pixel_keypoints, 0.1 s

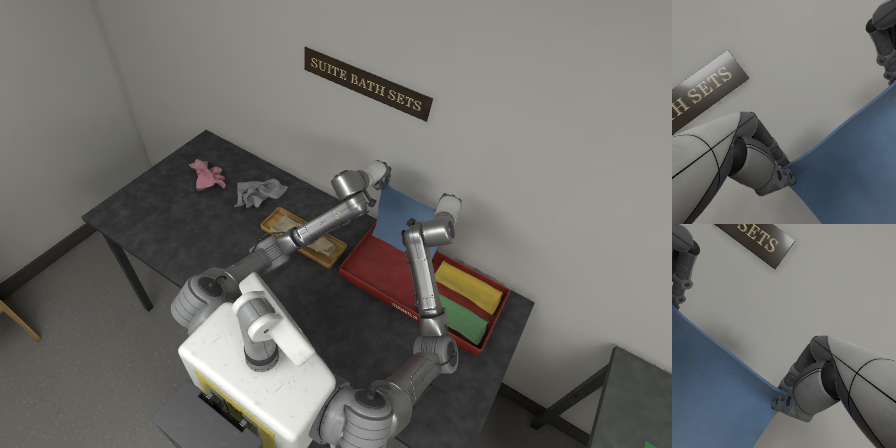R 350 -36 1439, 17 22 96, 41 -90 14, 0, tips 17 40 135, 18 55 136, 7 48 68, -11 46 60. L 167 -137 1509, 29 28 92, -61 79 -5, 0, tips 17 -41 135, 17 -58 136, 7 -49 67, -11 -47 60. Base. Camera 1433, 6 -64 -77

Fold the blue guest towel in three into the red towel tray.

R610461512606480511608472511t503524490i505476489m500499500r500499500 L543414511548437510551430510t503475490i505524490m500500500r500501500 B500500500
